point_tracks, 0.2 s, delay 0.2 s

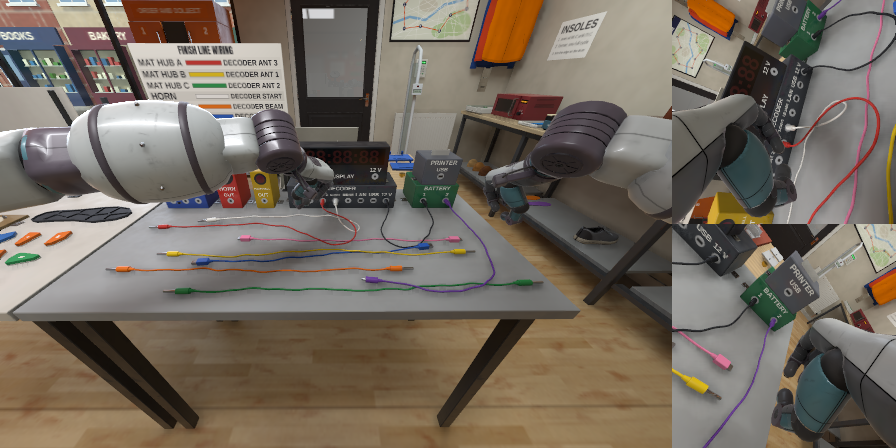R 414 -23 561, 32 75 57, 4 -61 79, 9, tips 24 37 133, 26 79 136, 8 55 93. L -73 -66 629, -27 54 80, -66 50 -56, 8, tips 24 -38 133, 26 -78 136, 8 -54 93. Base. Head 0 33. Camera 398, 0 -84 -55
0: (506.2, 171.1, 0.492)
1: (503.7, 217.1, 0.549)
2: (497.4, 210.4, 0.572)
3: (0.024, 0.037, 0.133)
4: (0.026, 0.079, 0.136)
5: (0.008, 0.055, 0.093)
10: (317.9, 168.3, 0.533)
11: (305.4, 201.8, 0.621)
12: (312.6, 197.4, 0.637)
13: (0.024, -0.038, 0.133)
14: (0.026, -0.078, 0.136)
15: (0.008, -0.054, 0.093)
base: (0.000, 0.000, 0.000)
head: (0.000, 0.577)

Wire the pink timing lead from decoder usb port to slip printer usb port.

0: (482.1, 177.2, 0.520)
1: (483.9, 220.3, 0.575)
2: (478.9, 213.8, 0.598)
10: (281.5, 170.9, 0.535)
11: (271.0, 207.3, 0.611)
12: (277.0, 202.1, 0.630)
